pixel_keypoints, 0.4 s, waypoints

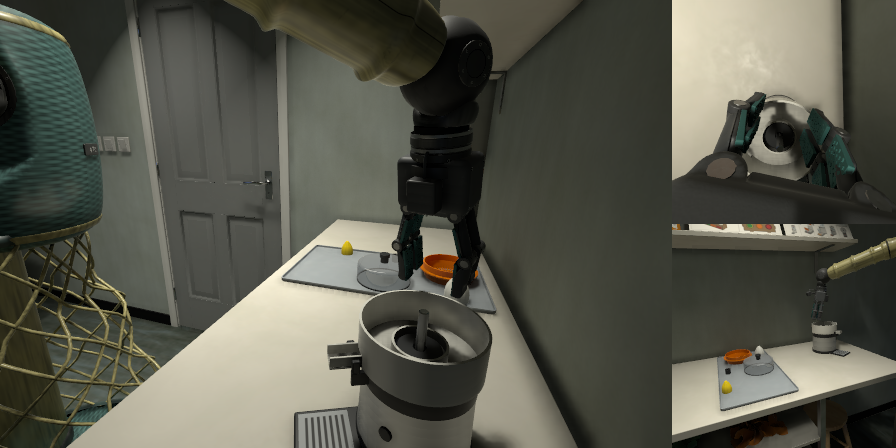R 129 57 387, 10 91 40, 76 19 -62, 58. Base. Camera 1233, 2 -96 -26

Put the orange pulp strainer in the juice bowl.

R610434800604527747627537810 B500500500
